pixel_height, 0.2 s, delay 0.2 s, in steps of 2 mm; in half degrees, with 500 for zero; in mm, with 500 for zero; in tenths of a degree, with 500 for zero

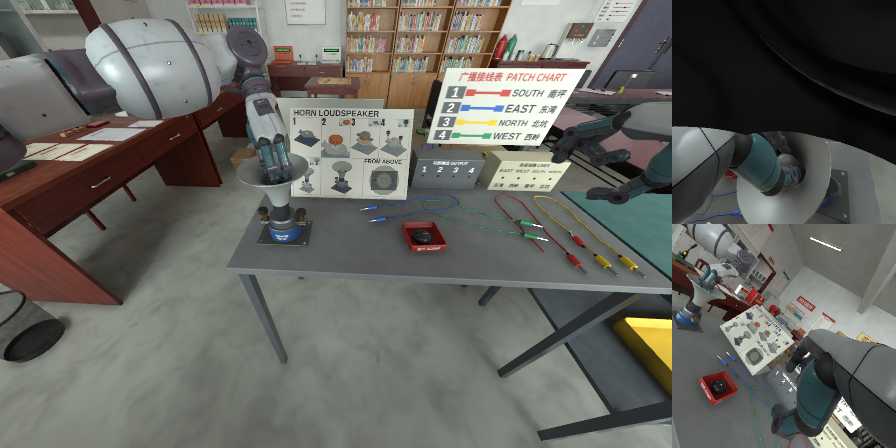R 423 197 353, -13 89 44, -47 -44 76, 38, tips 22 18 144, 22 98 145, 9 54 93. L -152 270 495, 1 100 0, -53 1 85, 23, tips 32 -37 153, 31 -81 154, 5 -79 154. Base. Camera 1273, 0 66 75, 100 0 0

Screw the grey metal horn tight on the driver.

R575174538500500500501t500501500i500500500m500500500 L272172502500501501501t500501500i500499500m500499500 B500500500
